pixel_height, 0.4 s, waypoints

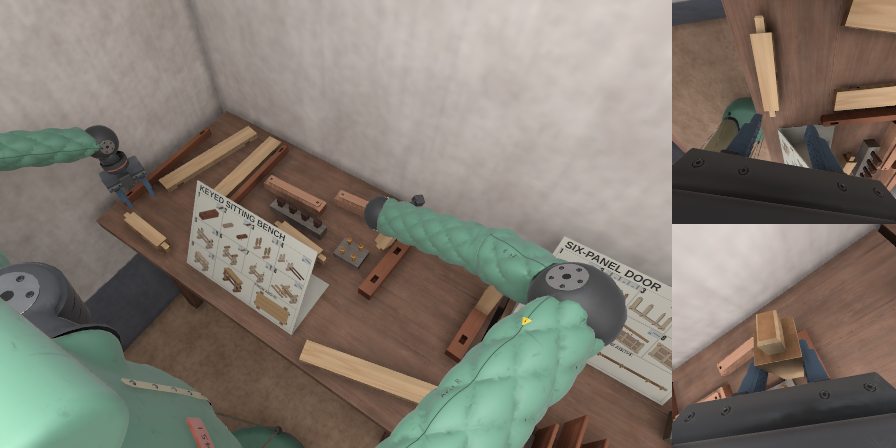R 174 993 667, 34 82 46, 61 18 -77, 40. L -595 1009 765, 16 98 -14, 81 -5 59, 60. Base. Camera 1193, -1 83 55, 100 1 0

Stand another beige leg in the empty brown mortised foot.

R402222195504482474490 L132210106495476500500 B500500500
